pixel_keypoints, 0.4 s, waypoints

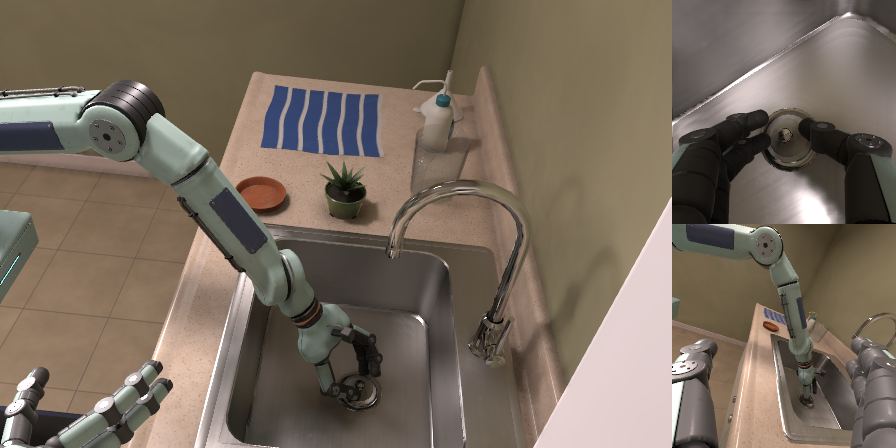R -299 195 777, 26 -56 78, 93 -7 -36, 152, tips 0 -92 177, 15 90 178, -15 90 178. L 46 296 1207, 53 73 43, -50 67 -54, 33, tips 0 29 177, 15 -27 178, -15 -27 178. Camera 1055, 8 -75 -66

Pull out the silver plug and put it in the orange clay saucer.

R194857500 L490673506518746510528723502t500492499i500506500m500506500
